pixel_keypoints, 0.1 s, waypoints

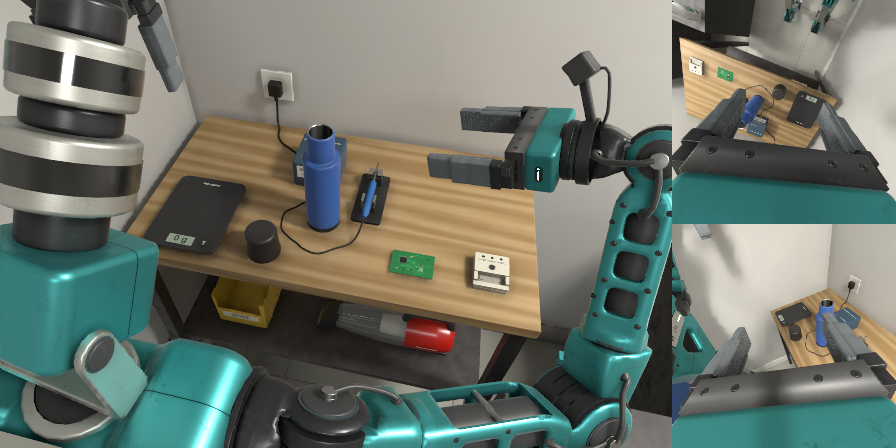R 145 -100 579, -82 -17 55, 51 -64 57, 94. L -232 -160 533, 14 69 71, -99 4 16, 94. Camera 1668, 0 -66 -75

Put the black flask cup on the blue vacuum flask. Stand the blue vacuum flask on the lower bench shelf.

R724388500 L309145653325308617406261623
